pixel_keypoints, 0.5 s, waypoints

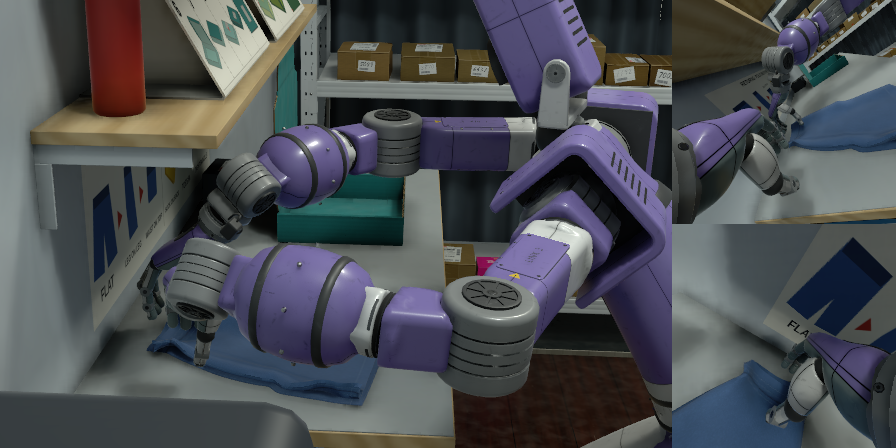R -227 128 1497, -1 94 33, -98 -7 18, 65, tips 15 7 125, 21 87 125, 4 87 125, -13 87 122. L -170 139 1264, -15 77 62, 21 64 -74, 45, tips 15 -17 125, 21 -77 126, 4 -77 126, -13 -77 122. Base. Camera 655, 1 -94 -33

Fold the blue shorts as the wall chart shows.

R342537505375656505316647505t500499500i500500500m500500500r500500500 L369559500365699499359638501t500500500i500500500m500501500r500500500 B500500500
